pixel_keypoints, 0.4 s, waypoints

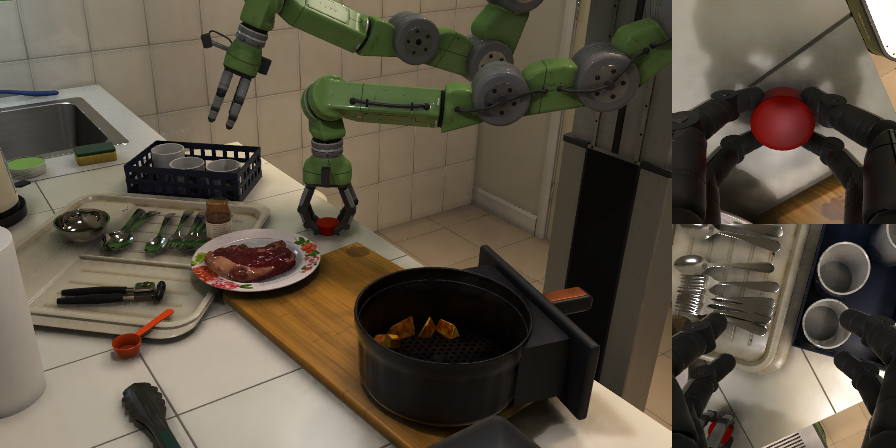R -228 -225 1408, -39 86 32, -9 -38 92, 82, tips 18 -49 146, 18 49 147, -18 49 147, -18 -49 147. L -15 1 1375, 1 90 44, 100 3 -8, 25, tips 20 19 146, 18 -22 146, -18 -22 146, -18 20 146. Camera 622, -1 -90 -44

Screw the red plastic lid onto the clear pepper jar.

R408250500386342498389323502t500500500i500500500m500500500r500500500 L503390470508479473492478470t499473487i500538480m500538480r500464481
